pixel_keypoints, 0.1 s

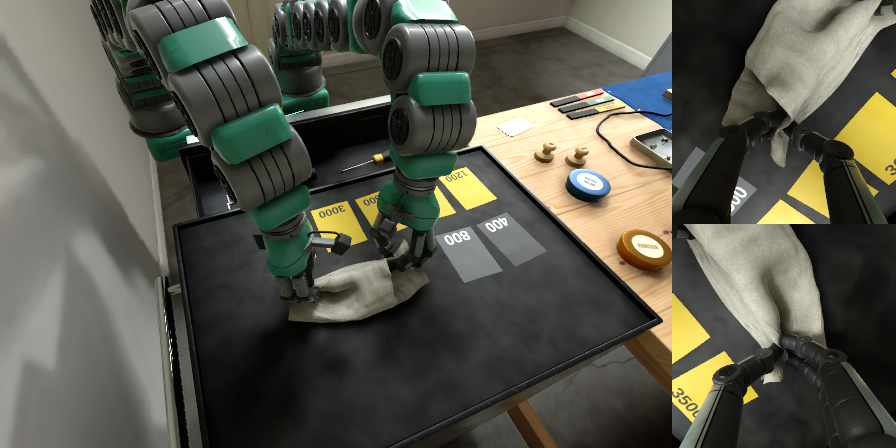R -46 99 552, 14 68 72, -17 74 -66, 0, tips 0 -9 147, 12 4 148, -12 6 148. L 96 56 593, -8 75 66, -82 -43 38, 5, tips 0 7 146, 12 -6 148, -12 -24 146. Camera 1474, 2 -63 -77

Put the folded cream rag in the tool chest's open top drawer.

R451511482471580485469597484t500508497i500493497m500495498 L573455483552538483563546485t500477488i500518490m500517495
